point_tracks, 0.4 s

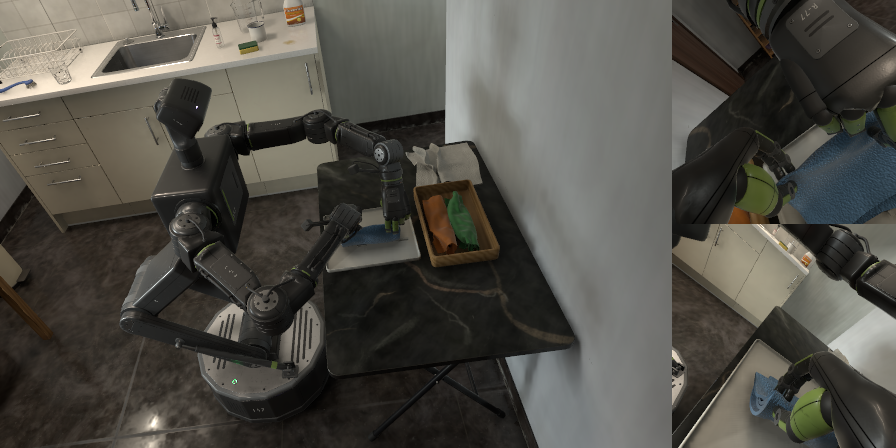R 31 27 1390, 15 61 78, -6 -78 62, 9, tips 14 37 123, 23 61 125, 6 61 125, -10 43 56, -22 42 51. L 162 6 1386, 13 60 79, -7 -79 61, 6, tips 17 -37 123, 23 -58 125, 6 -58 125, -10 -42 56, -22 -42 51. Base. Camera 1029, -15 -73 -66
0: (339.7, 206.2, 1.296)
1: (345.8, 236.1, 1.381)
2: (345.0, 228.2, 1.399)
3: (0.014, 0.037, 0.123)
4: (0.023, 0.061, 0.125)
5: (0.006, 0.061, 0.125)
6: (-0.010, 0.043, 0.056)
7: (-0.022, 0.042, 0.051)
10: (388.3, 198.8, 1.291)
11: (389.4, 221.5, 1.394)
12: (390.6, 228.4, 1.378)
13: (0.017, -0.037, 0.123)
14: (0.023, -0.058, 0.125)
15: (0.006, -0.058, 0.125)
16: (-0.010, -0.042, 0.056)
17: (-0.022, -0.042, 0.051)
base: (0.000, 0.000, 0.000)

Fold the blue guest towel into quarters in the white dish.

0: (341.0, 220.3, 1.287)
1: (346.7, 245.7, 1.380)
2: (346.1, 239.9, 1.391)
3: (0.016, 0.047, 0.119)
4: (0.022, 0.055, 0.123)
5: (0.005, 0.054, 0.122)
6: (-0.011, 0.043, 0.056)
7: (-0.021, 0.042, 0.051)
10: (390.1, 212.6, 1.282)
11: (390.8, 232.5, 1.388)
12: (391.9, 238.3, 1.377)
13: (0.016, -0.050, 0.119)
14: (0.023, -0.051, 0.123)
15: (0.005, -0.052, 0.122)
16: (-0.010, -0.043, 0.056)
